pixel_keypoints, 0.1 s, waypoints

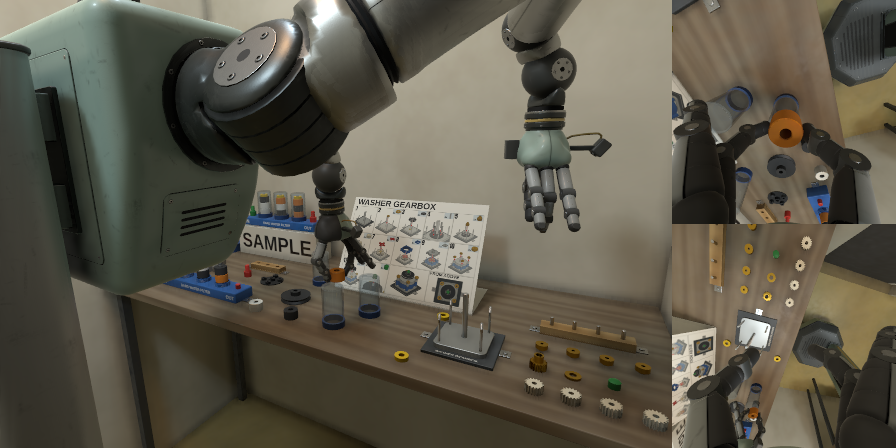R 344 -11 667, 3 98 22, -21 22 -95, 56, tips 0 -38 145, 23 101 131, 0 35 147, -23 102 129. L 3 115 934, 8 96 25, -83 20 -51, 31, tips 0 27 145, 23 -89 140, 0 -22 146, -23 -89 140. Base. Camera 1291, -3 -97 -22

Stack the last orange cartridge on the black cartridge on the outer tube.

R705383499692483502706497495t500500500i500502499m500500500r500499501 L479490527477563531490558522t500487496i500501500m500519493r500505503 B500501500
